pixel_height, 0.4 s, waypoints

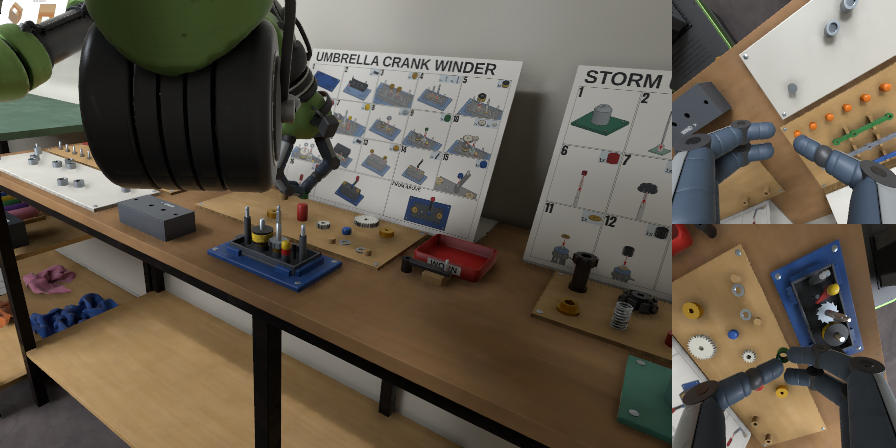R -42 217 663, 0 100 0, -81 0 -59, 1, tips 0 -9 129, 12 12 131, -12 7 130. L -359 192 862, 0 100 0, -30 0 95, 17, tips 0 18 129, 12 -17 131, -12 -17 131. Base. Camera 302, 2 37 93, 100 -5 0

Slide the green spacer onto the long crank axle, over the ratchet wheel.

R276194099500440501499t500502499i500497499m500500500 L141140109500500500499t500499500i500500500m500500500 B500500500
